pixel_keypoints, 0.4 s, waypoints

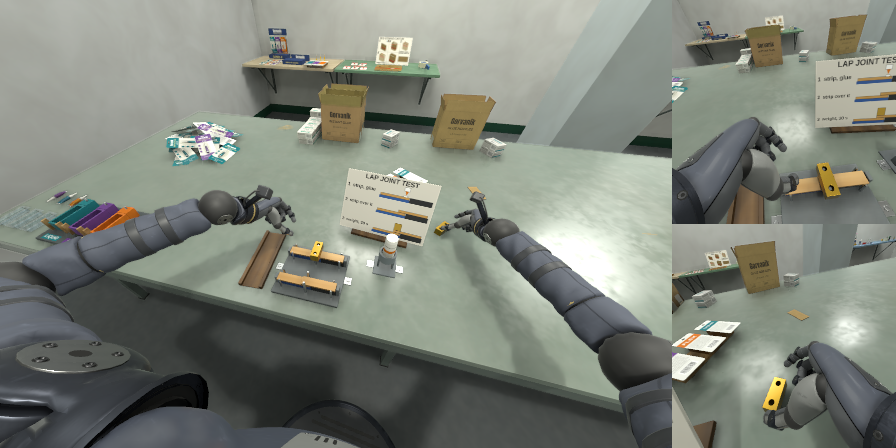R 403 -7 781, -43 16 89, 77 -45 45, 49, tips 15 3 125, 16 91 125, 6 43 74, -10 40 66, -21 39 60. L -131 4 656, 51 61 61, -4 72 -69, 23, tips 15 -20 124, 15 -73 125, 7 -43 74, -10 -40 66, -22 -39 60. Base. Head 17 45. Camera 609, 0 -70 -71

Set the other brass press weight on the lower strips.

R639496550601509548611498540t500500500i500500500m500500499r501500500l500500500 L426459500453510495456491505t500500500i500500500m500500500r500500500l500500500 B500500500 E500500
